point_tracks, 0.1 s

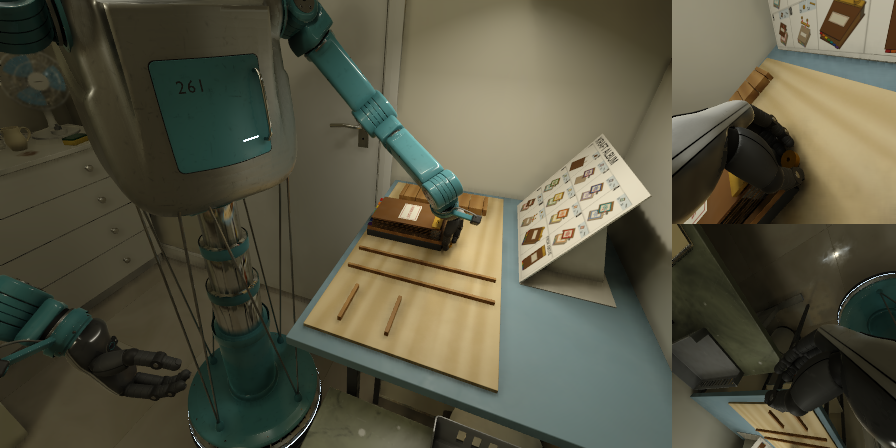R -228 210 472, 100 3 -2, -1 83 56, 24, tips 15 27 124, 21 67 125, 5 66 125. L 305 49 908, 1 85 52, -56 44 -71, 28, tips 15 -25 124, 24 -69 125, 6 -67 126. Base. Camera 540, -1 -85 -52
0: (89.8, 368.7, 0.475)
1: (169.3, 362.9, 0.460)
2: (177.3, 381.2, 0.485)
3: (0.015, 0.027, 0.124)
4: (0.021, 0.067, 0.125)
5: (0.005, 0.066, 0.125)
10: (455.9, 201.8, 0.845)
11: (444.9, 245.4, 0.891)
12: (450.5, 237.0, 0.925)
13: (0.015, -0.025, 0.124)
14: (0.024, -0.069, 0.125)
15: (0.006, -0.067, 0.126)
base: (0.000, 0.000, 0.000)

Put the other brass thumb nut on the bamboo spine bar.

0: (89.8, 368.7, 0.475)
1: (169.3, 362.8, 0.460)
2: (177.4, 381.3, 0.485)
10: (455.9, 201.8, 0.845)
11: (445.4, 244.6, 0.894)
12: (450.1, 237.6, 0.922)
13: (0.015, -0.029, 0.124)
14: (0.024, -0.065, 0.125)
15: (0.006, -0.061, 0.126)
